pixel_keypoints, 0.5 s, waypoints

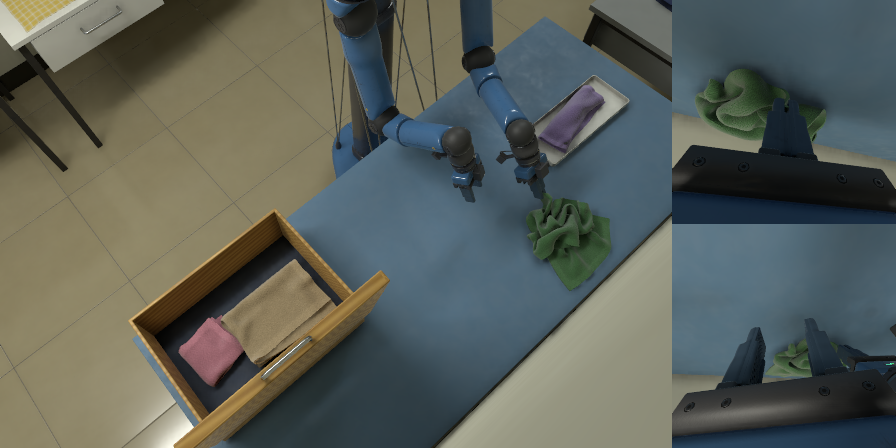R 397 -96 1648, 37 53 76, 43 -83 36, 46. L 612 -92 1715, 43 73 53, 70 -64 31, 3. Base. Camera 2425, -7 -43 -90

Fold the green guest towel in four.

R627411500 L688387493699430496698436496 B500500500
